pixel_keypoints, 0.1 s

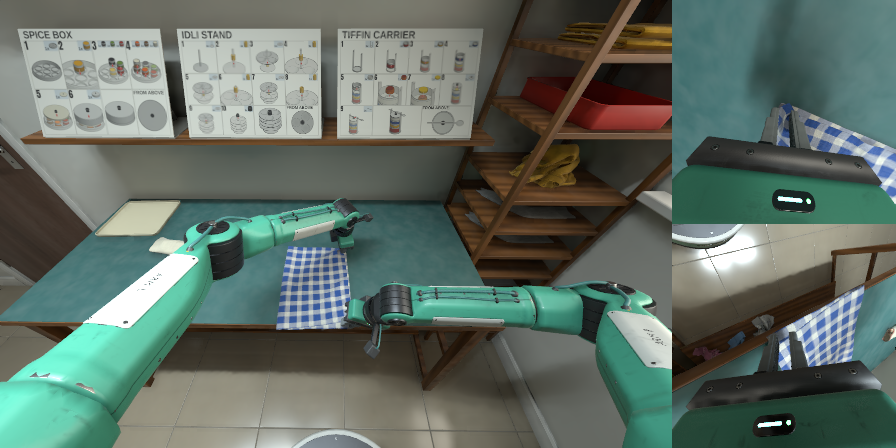R 35 282 677, -47 51 72, -87 -38 -31, 16. L 24 88 891, 0 58 82, 21 80 -57, 16. Base. Head 0 42. Camera 1469, 0 -74 -67

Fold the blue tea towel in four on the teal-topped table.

R535631501 L506507501507540501504527501 B500500500
